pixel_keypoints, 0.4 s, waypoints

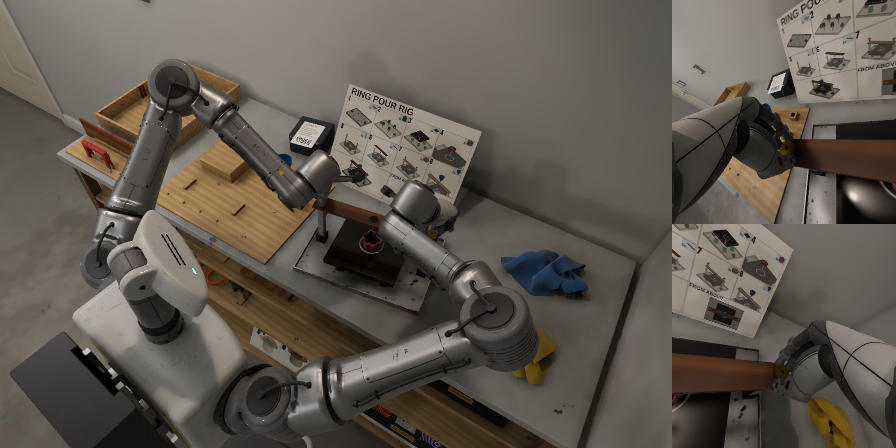R 236 23 1228, -1 64 77, 79 -47 40, 18, tips 16 34 134, 26 68 135, 7 69 135, -11 43 68. L -40 -68 1305, 0 64 77, 19 75 -63, 16, tips 16 -35 133, 26 -69 135, 6 -66 134, -10 -44 68. Base. Camera 2002, 0 -64 -77

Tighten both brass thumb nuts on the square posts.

R600463500588510508598512493t501513496i499493498m499493498r500501495 L483409501481462506486456496t500486496i498509497m500507497r500499495 B500500500
